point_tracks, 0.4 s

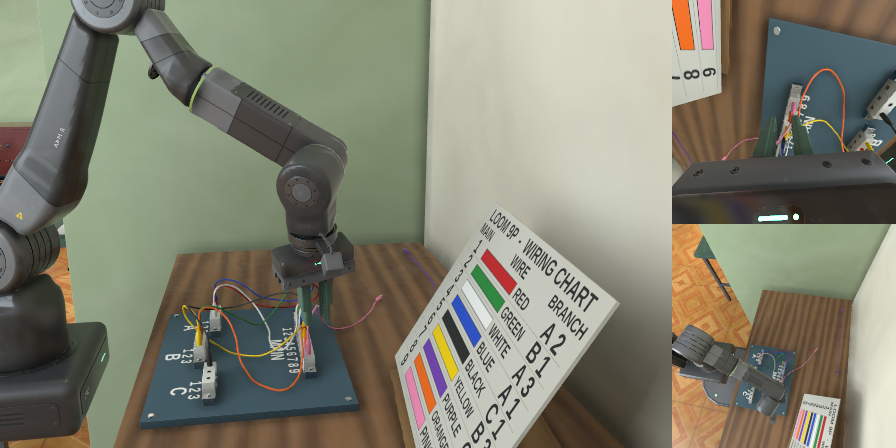R -30 135 947, 2 86 51, -91 22 -35, 19. Base. Camera 479, -1 -97 -25
0: (312.0, 245.3, 0.886)
1: (326.6, 308.8, 0.954)
2: (303.1, 315.8, 0.940)
base: (0.000, 0.000, 0.000)

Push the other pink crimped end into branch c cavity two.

0: (312.5, 217.4, 0.955)
1: (332.9, 286.6, 0.997)
2: (316.2, 295.2, 0.970)
